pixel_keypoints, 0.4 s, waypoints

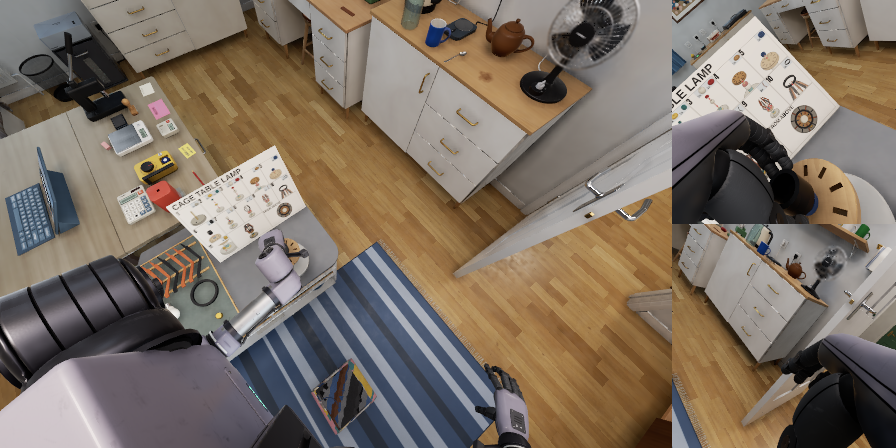R 428 473 723, 6 16 98, 39 -91 13, 96, tips 15 -12 123, 26 106 124, 5 106 125, -16 106 122, -40 102 103. L -182 84 862, 1 40 92, 38 85 -37, 43, tips 15 -18 124, 23 -76 125, 5 -75 125, -11 -40 66, -27 -38 59. Base. Head 44 67. Camera 1008, 0 -39 -92

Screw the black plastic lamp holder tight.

R673780500641775500653714500t500500500i500500500m500500500r500500500l500500500 L438517499453538510438531490t500495500i500504500m500504500r500500500l500500500 B500500500
